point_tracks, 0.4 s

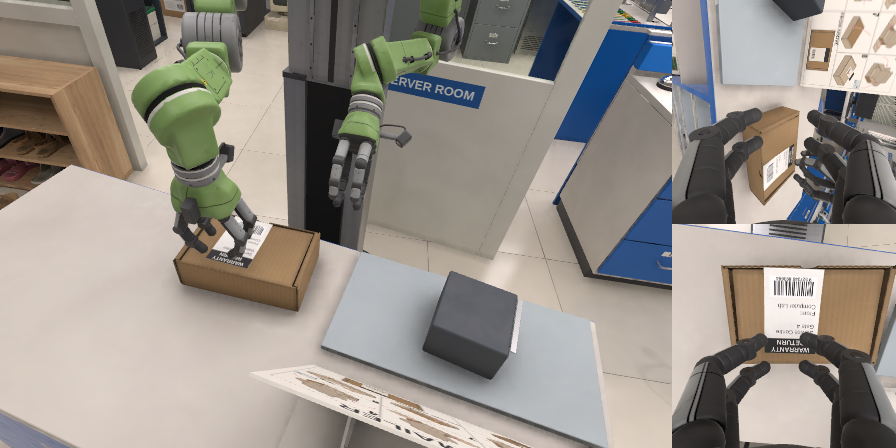R -189 27 641, -3 64 76, 98 18 -12, 35, tips 18 -26 147, 18 26 147, -18 25 147, -18 -25 146. L 18 -47 684, -21 97 -11, -11 -13 -99, 50, tips 18 33 146, 18 -33 147, -18 -33 147, -18 33 146. Base. Camera 573, 6 -73 -68
0: (203.3, 187.5, 0.550)
1: (204.3, 236.6, 0.644)
2: (236.1, 242.8, 0.638)
3: (0.018, -0.026, 0.147)
4: (0.018, 0.026, 0.147)
5: (-0.018, 0.025, 0.147)
6: (-0.018, -0.025, 0.146)
10: (359.4, 131.4, 0.697)
11: (343.6, 191.9, 0.650)
12: (346.8, 200.0, 0.718)
13: (0.018, 0.033, 0.146)
14: (0.018, -0.033, 0.147)
15: (-0.018, -0.033, 0.147)
16: (-0.018, 0.033, 0.146)
base: (0.000, 0.000, 0.000)

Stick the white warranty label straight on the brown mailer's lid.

0: (145.1, 139.0, 0.550)
1: (146.4, 200.5, 0.638)
2: (193.8, 204.6, 0.631)
3: (0.018, -0.038, 0.147)
4: (0.018, 0.038, 0.147)
5: (-0.018, 0.038, 0.147)
6: (-0.018, -0.038, 0.146)
10: (359.2, 130.9, 0.698)
11: (343.4, 191.3, 0.650)
12: (346.6, 199.5, 0.719)
14: (0.018, -0.032, 0.147)
15: (-0.018, -0.032, 0.147)
16: (-0.018, 0.032, 0.146)
